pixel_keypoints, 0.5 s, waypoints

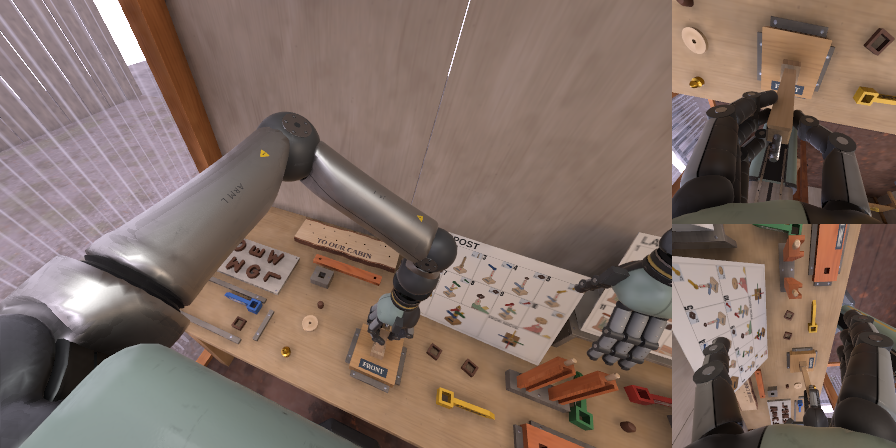R 497 181 485, -2 73 69, -33 64 -69, 126, tips 0 -75 145, 23 74 147, 0 74 147, -23 74 147. L 123 270 628, -13 76 64, 95 29 -14, 16, tips 0 15 144, 23 -16 146, 0 -19 146, -23 -5 143. Base. Camera 835, 0 -69 -73

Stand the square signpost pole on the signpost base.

R811587501i500500500m500500500 L563621502556666501539656502t500505501i500495500m500495500r500495501 B500500500
